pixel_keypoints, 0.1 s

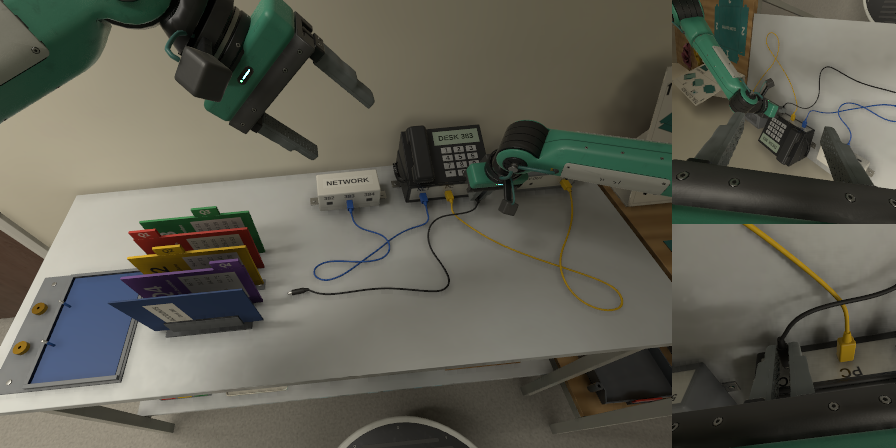R 335 -70 783, 3 32 95, -100 9 0, 11. L -3 -111 364, 73 35 58, -67 49 55, 79. Base. Camera 643, -5 -59 -80

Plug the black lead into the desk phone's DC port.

R662418502643453502635454502 L398242503 B500500500
